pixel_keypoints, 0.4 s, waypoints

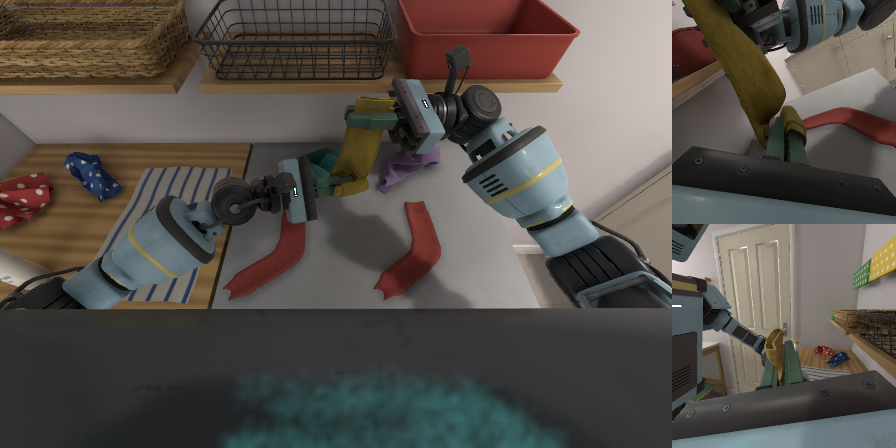R 27 -156 378, -95 12 -29, -23 -90 37, 4. L 19 -79 509, 92 -19 33, 13 97 19, 4. Base. Head 0 56. Camera 576, 0 -56 -83

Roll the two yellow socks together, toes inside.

R583346527516355533513341528 L449451500510443488507433512 B500500500 E500499
